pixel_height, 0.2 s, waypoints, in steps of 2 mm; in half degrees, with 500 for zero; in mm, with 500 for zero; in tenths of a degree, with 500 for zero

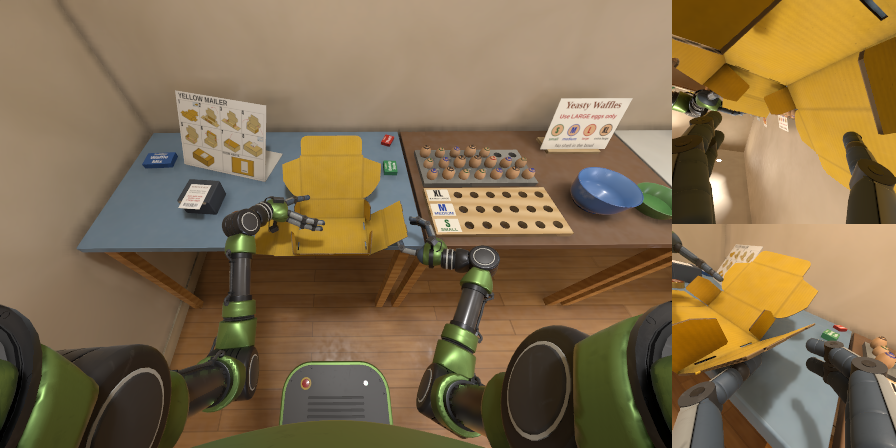R 227 669 447, -52 15 84, 76 -36 54, 48, tips 0 -33 145, 12 32 147, -12 32 147. L -78 638 496, 88 39 26, -36 18 92, 126, tips 0 75 146, 12 -74 146, -12 -74 146. Base. Camera 1574, 0 82 57, 100 0 0

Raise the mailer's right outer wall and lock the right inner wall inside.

R405228452500500500501t500500500i500500500m500500500 L304216461517527487500t500500499i500500500m500500500 B500500500
